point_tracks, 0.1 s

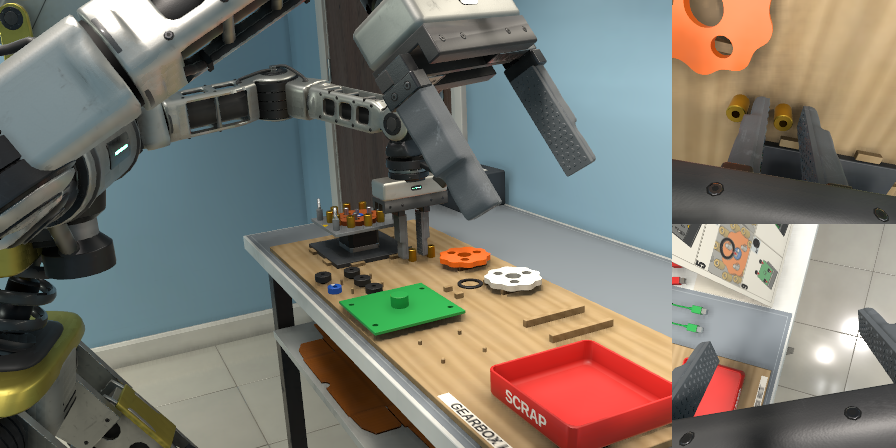R 115 -32 410, 47 87 -15, -68 25 -69, 110. L 125 41 1112, 8 96 27, -93 17 -33, 24. Base. Camera 378, -8 -96 -27
0: (428.6, 5.9, 0.428)
1: (574.9, 151.0, 0.455)
2: (468.1, 194.4, 0.365)
10: (407.9, 175.8, 1.080)
11: (399.7, 250.5, 1.105)
12: (423.7, 245.5, 1.119)
base: (0.000, 0.000, 0.000)

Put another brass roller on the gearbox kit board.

0: (428.8, 5.6, 0.428)
1: (574.7, 151.0, 0.455)
2: (468.3, 194.4, 0.365)
10: (407.3, 165.8, 1.076)
11: (399.2, 241.0, 1.101)
12: (423.3, 236.2, 1.115)
